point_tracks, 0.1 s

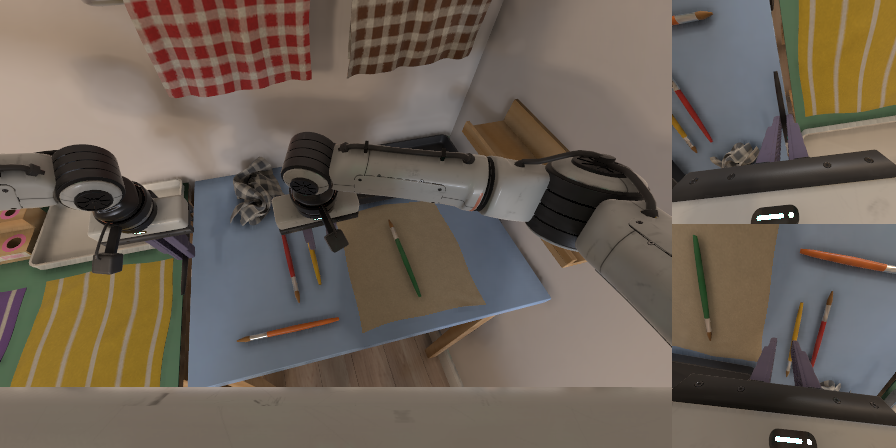R -31 33 603, 1 41 91, -97 23 -10, 27. L -298 54 582, -4 41 91, -98 18 -12, 11. Base. Head 0 56. Camera 572, 0 -56 -83
0: (316.1, 212.8, 0.494)
1: (331.1, 236.3, 0.605)
2: (308.6, 241.7, 0.601)
10: (150.7, 225.6, 0.472)
11: (174.8, 252.0, 0.580)
12: (191.2, 249.0, 0.583)
base: (0.000, 0.000, 0.000)
head: (0.000, 0.976)

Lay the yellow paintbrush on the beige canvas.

0: (308.4, 213.0, 0.501)
1: (322.6, 236.4, 0.613)
2: (300.3, 241.3, 0.607)
10: (144.9, 228.0, 0.467)
11: (171.5, 254.4, 0.574)
12: (185.4, 251.8, 0.578)
